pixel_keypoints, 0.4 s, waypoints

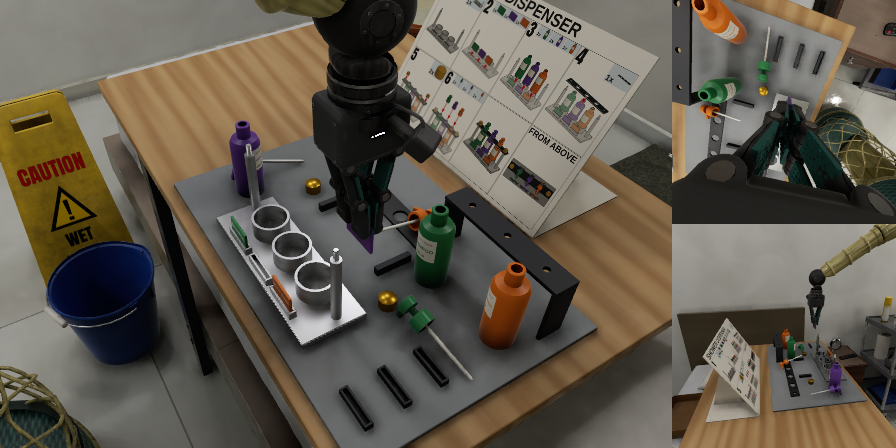R 26 -13 647, 1 73 69, -86 36 -37, 3. Camera 653, 0 -73 -69

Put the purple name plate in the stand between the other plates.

R426307603442434589428442592
